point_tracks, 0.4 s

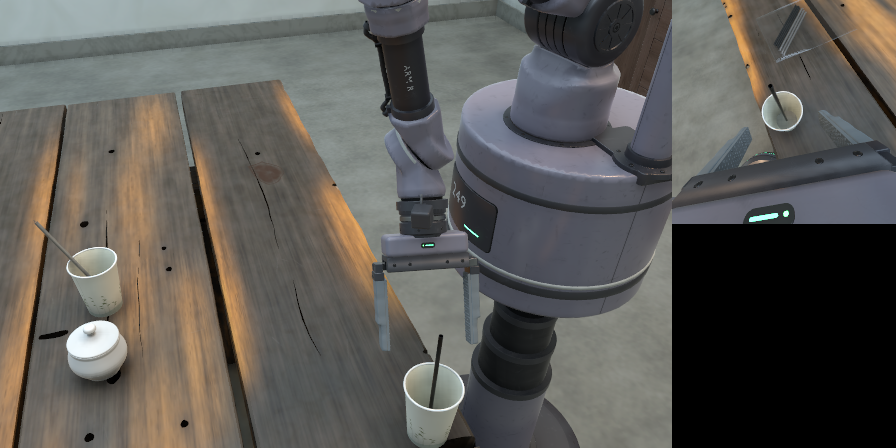R 127 156 828, 6 100 6, -99 6 -8, 110. Camera 1517, 0 -81 -59
0: (423.2, 249.5, 0.820)
1: (473.5, 332.5, 0.833)
2: (380.8, 339.8, 0.823)

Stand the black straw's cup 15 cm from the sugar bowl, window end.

0: (426.0, 295.8, 0.824)
1: (476.1, 377.7, 0.837)
2: (383.8, 385.6, 0.826)
